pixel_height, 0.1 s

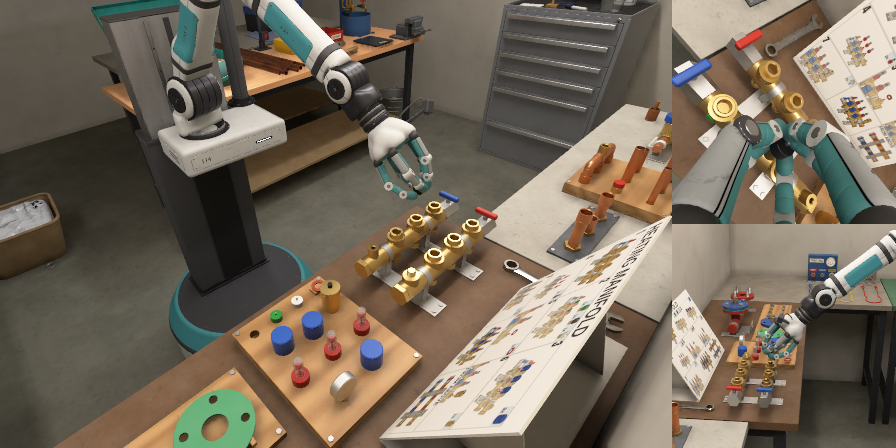R 155 427 674, 58 70 -41, -67 13 -73, 17, tips 0 -9 146, 7 1 145, 7 11 145, -15 23 147, -20 -5 146. Base. Camera 585, -3 61 79, 100 5 0

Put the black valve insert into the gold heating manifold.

R425191143492500490485t499506497i491499495m495497497r507486494l509506495 B500500500
